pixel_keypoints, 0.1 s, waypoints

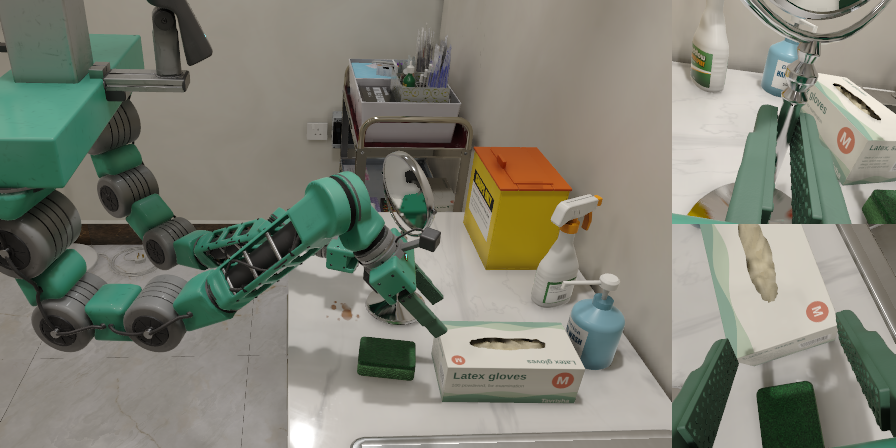R 157 139 955, 64 69 34, -8 50 -86, 70. L 131 60 1128, 96 18 -23, -29 47 -84, 11. Base. Camera 1647, 4 -86 -51

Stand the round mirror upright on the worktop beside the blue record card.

R552555499598605499602659499 L508533503570555507572547499 B500500500
